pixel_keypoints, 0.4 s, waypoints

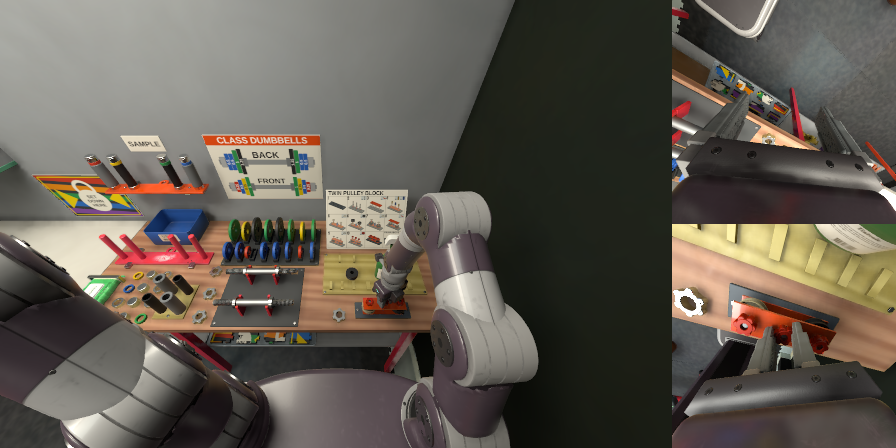R 165 258 753, 0 71 70, 88 -33 34, 25. L -402 352 544, 0 71 70, -91 30 -30, 94. Base. Camera 1535, 0 -71 -70

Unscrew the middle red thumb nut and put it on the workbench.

R554585499545615504550610495 L305691500 B500500500
